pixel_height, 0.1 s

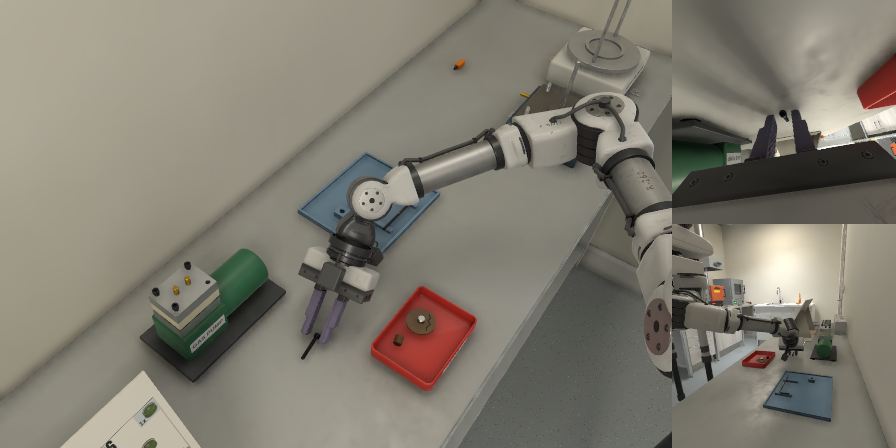R -8 848 522, -34 71 -62, 87 -1 -49, 22. Base. Camera 866, 2 75 66, 100 -3 0

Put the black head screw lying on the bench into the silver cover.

R316330018501500499478 B500500500
